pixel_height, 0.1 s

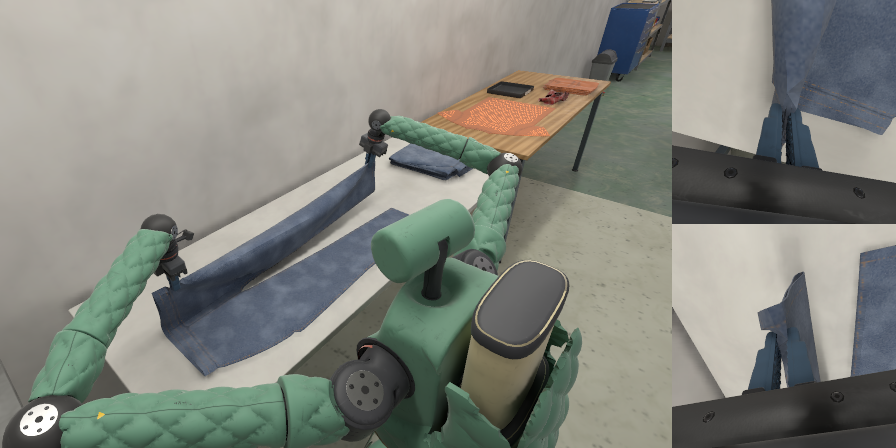R 106 744 1559, -19 97 18, 72 26 -64, 8. L -510 778 870, -11 99 9, 74 14 -66, 6. Base. Camera 955, -3 56 83, 100 5 0

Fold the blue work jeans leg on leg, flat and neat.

R368163212500500500501 L173284178500500500499
